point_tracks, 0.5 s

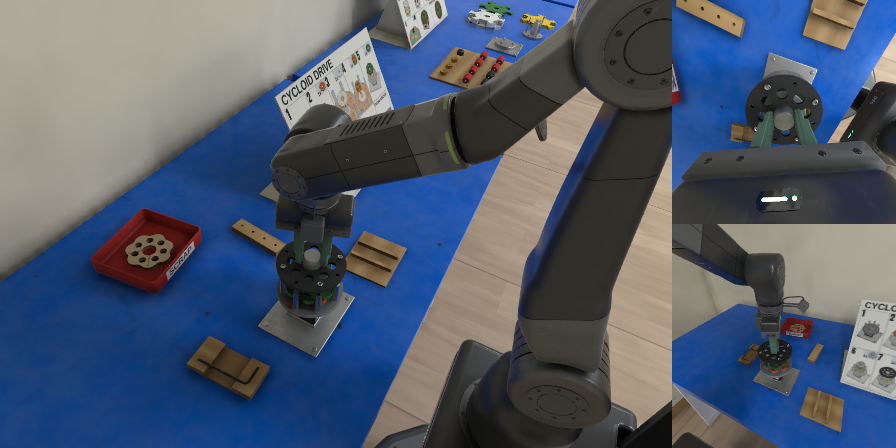R -39 51 780, -9 72 69, 99 13 -1, 29. Base. Camera 736, 9 -72 -69
0: (315.6, 199.2, 0.696)
1: (296.1, 252.8, 0.780)
2: (326.3, 256.7, 0.779)
base: (0.000, 0.000, 0.000)

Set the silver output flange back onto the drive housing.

0: (316.3, 201.5, 0.699)
1: (305.5, 255.9, 0.782)
2: (318.0, 257.5, 0.782)
